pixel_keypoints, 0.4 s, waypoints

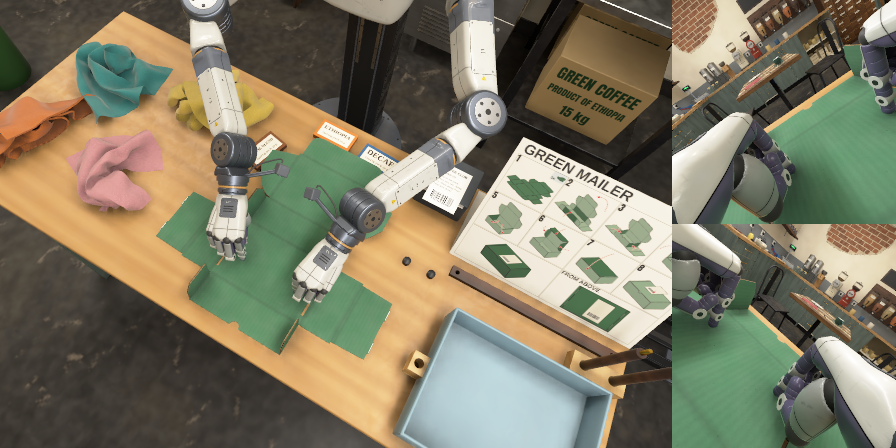R -204 67 918, -1 74 67, -8 67 -74, 0, tips 21 44 80, 17 48 125, 6 44 74, -10 40 66, -22 38 60. L -81 139 894, -36 62 70, 48 -52 70, 0, tips 21 -44 80, 18 -45 124, 6 -43 74, -10 -41 66, -22 -39 60. Base. Camera 884, 7 -43 -90

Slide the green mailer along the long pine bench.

R374459468382518474377528474t500500500i499501500m500500500r500499500l500500500 L498565449483613452478623452t500500500i499495501m500500500r500500500l500500500 B500500500
